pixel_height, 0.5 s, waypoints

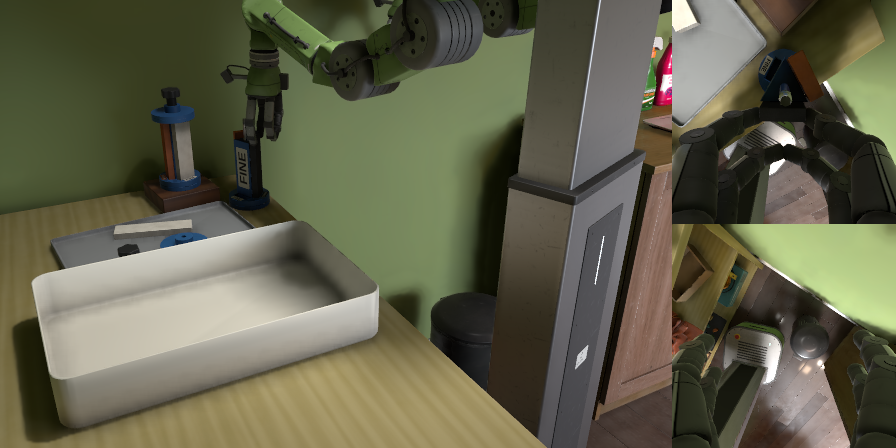R 150 314 1611, -13 99 -3, 49 9 86, 126, tips 18 -74 147, 18 74 147, -18 74 147, -18 -74 147. L -151 423 1353, -4 100 2, 17 -1 99, 33, tips 19 23 147, 18 -26 147, -18 -5 141, -18 5 141. Base. Camera 580, 0 42 91, 100 0 0

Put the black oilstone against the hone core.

R398058265500500500500 L265135156500500500503t500502500i500499500m500498500r500502500 B500500500
